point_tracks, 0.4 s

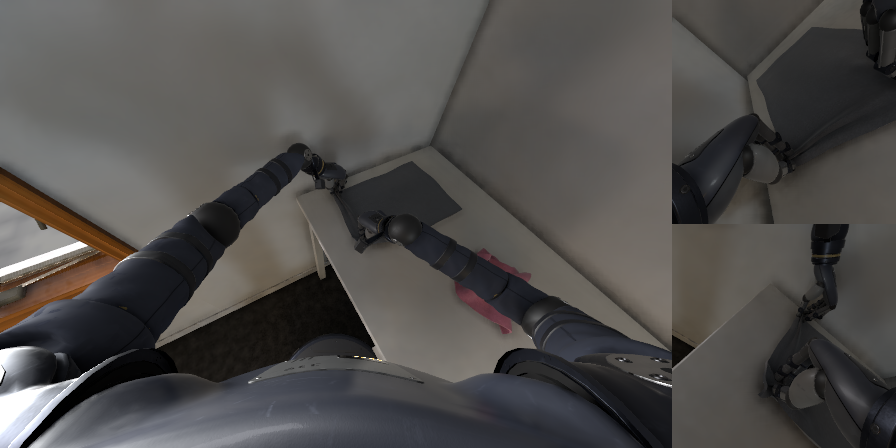R 91 40 711, -1 52 85, -45 -77 46, 3, tips 15 34 125, 22 51 126, 4 52 126, -13 47 121, -27 49 109. L 4 -117 814, 3 53 85, -91 37 -19, 3, tips 15 -34 125, 21 -52 126, 3 -52 126, -12 -47 121, -28 -49 109. Base. Head 0 57. Camera 1437, 0 -55 -84
0: (369.2, 214.8, 0.609)
1: (365.6, 238.5, 0.706)
2: (361.9, 232.8, 0.717)
3: (0.015, 0.034, 0.125)
4: (0.022, 0.051, 0.126)
5: (0.004, 0.052, 0.126)
6: (-0.013, 0.047, 0.121)
7: (-0.027, 0.049, 0.109)
10: (335.0, 166.4, 0.712)
11: (333.3, 192.0, 0.812)
12: (339.0, 189.8, 0.816)
13: (0.015, -0.034, 0.125)
14: (0.021, -0.052, 0.126)
15: (0.003, -0.052, 0.126)
16: (-0.012, -0.047, 0.121)
17: (-0.028, -0.049, 0.109)
base: (0.000, 0.000, 0.000)
head: (-0.001, 0.994)

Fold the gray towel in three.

0: (375.1, 204.6, 0.575)
1: (370.3, 230.8, 0.672)
2: (366.9, 225.7, 0.682)
3: (0.017, 0.054, 0.118)
4: (0.020, 0.040, 0.121)
5: (0.005, 0.045, 0.123)
6: (-0.012, 0.047, 0.121)
7: (-0.028, 0.049, 0.109)
10: (334.8, 155.2, 0.676)
11: (333.3, 183.2, 0.776)
12: (338.5, 181.3, 0.780)
13: (0.017, -0.056, 0.117)
14: (0.020, -0.040, 0.122)
15: (0.004, -0.047, 0.123)
17: (-0.028, -0.050, 0.109)
